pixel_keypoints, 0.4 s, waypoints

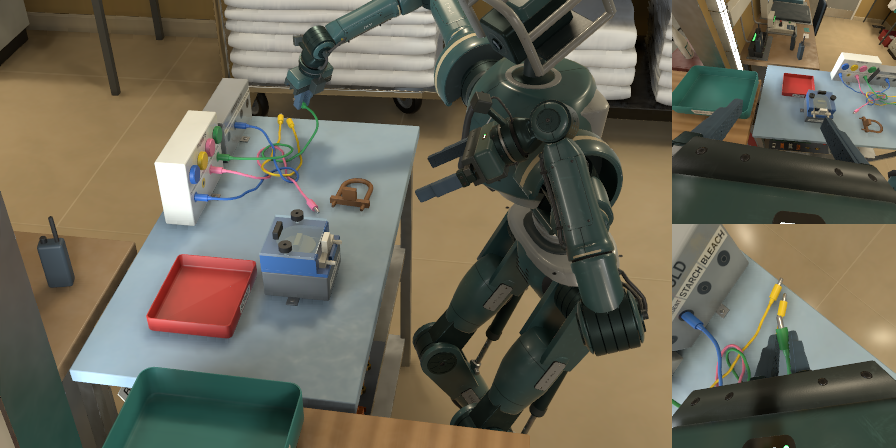R -86 -306 2252, -22 56 80, 77 -41 49, 14. L 149 -75 1410, -82 35 45, 24 -49 84, 110. Base. Camera 1189, -4 -80 -60

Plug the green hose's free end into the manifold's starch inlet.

R456271510439327502441322501 L662384500 B500500500
